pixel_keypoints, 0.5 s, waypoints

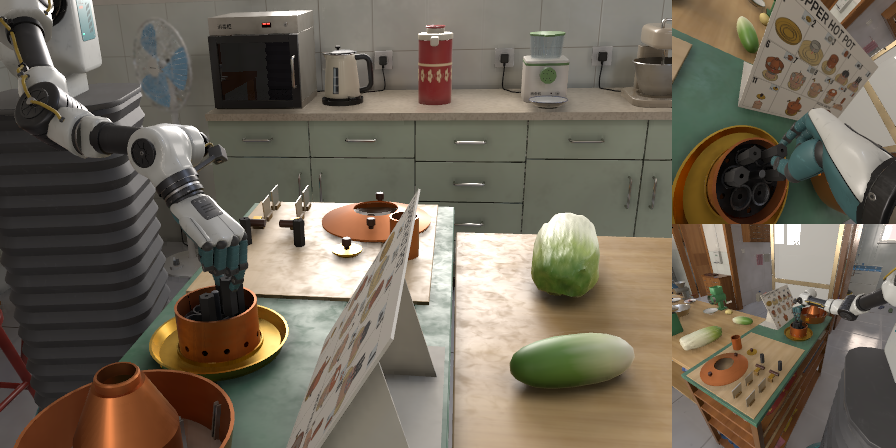R -166 87 1017, 3 94 35, 80 18 -57, 8, tips 17 30 124, 16 60 125, 7 45 63, -10 43 56, -22 42 51. Base. Camera 567, -4 -93 -36

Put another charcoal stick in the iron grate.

R386494507388600505398605510t500531487i506470485m500499500r500499500l501499501 B500500500
